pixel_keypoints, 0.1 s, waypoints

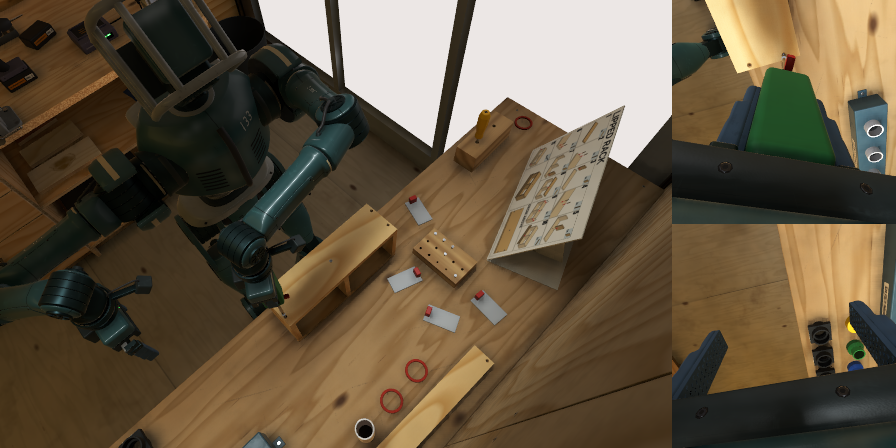R -384 205 842, 8 48 87, 69 61 -40, 110. L -134 136 890, 8 49 87, 24 83 -50, 42. Base. Camera 1147, -8 -48 -87

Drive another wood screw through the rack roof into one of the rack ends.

R265630500283623500317694501 L420565508437618511433583505 B500500500
